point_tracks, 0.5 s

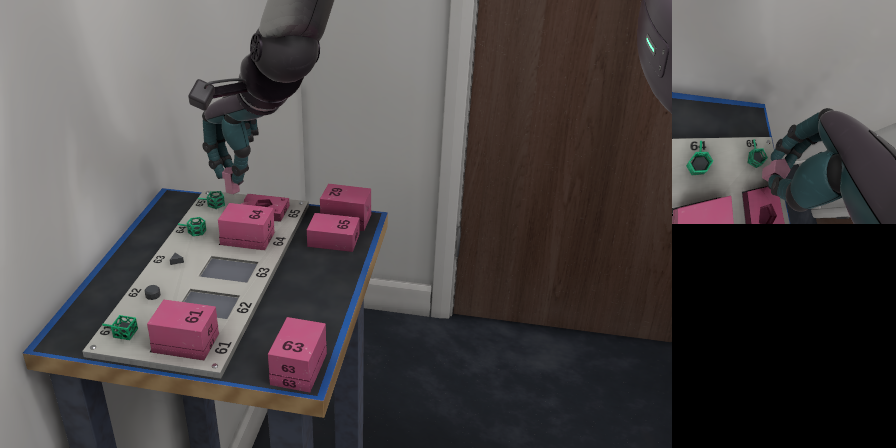R -145 -73 1091, -1 83 55, -65 -42 63, 13, tips 15 32 124, 24 60 126, 6 60 125, -10 42 56, -22 42 51. Base. Camera 572, -1 -85 -53
0: (223.7, 89.6, 1.025)
1: (236.8, 174.4, 1.081)
2: (223.4, 165.5, 1.102)
3: (0.015, 0.032, 0.124)
4: (0.024, 0.060, 0.126)
5: (0.006, 0.060, 0.125)
6: (-0.010, 0.042, 0.056)
7: (-0.022, 0.042, 0.051)
base: (0.000, 0.000, 0.000)

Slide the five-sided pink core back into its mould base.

0: (256.9, 97.4, 1.020)
1: (265.4, 180.5, 1.080)
2: (256.8, 174.9, 1.092)
3: (0.016, 0.043, 0.121)
4: (0.023, 0.054, 0.124)
5: (0.006, 0.056, 0.123)
7: (-0.021, 0.041, 0.052)
